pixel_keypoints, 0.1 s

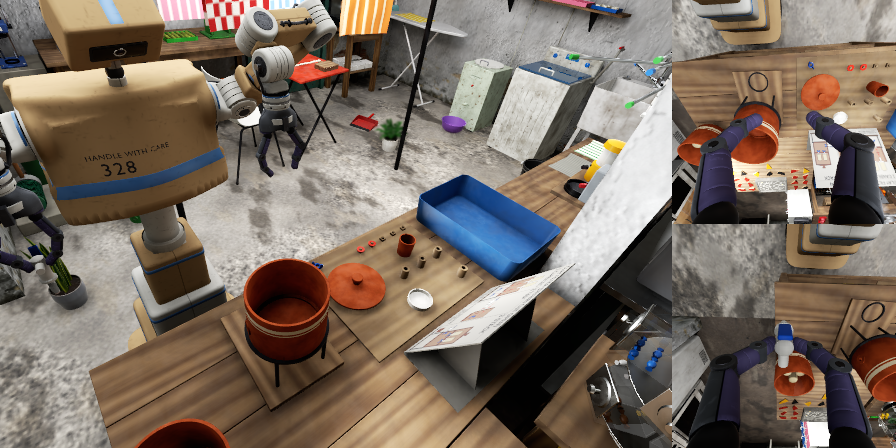R -540 69 650, -1 82 58, 79 -35 51, 14, tips 0 -15 145, 0 15 146. L -132 -139 879, -1 82 58, 80 -35 50, 51, tips 0 35 146, 0 -33 147. Base. Camera 907, 9 -75 -65

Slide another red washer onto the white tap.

R172478511199564515213557504t500526486i500462476 L442348508459412510432426506i500500500 B500500500
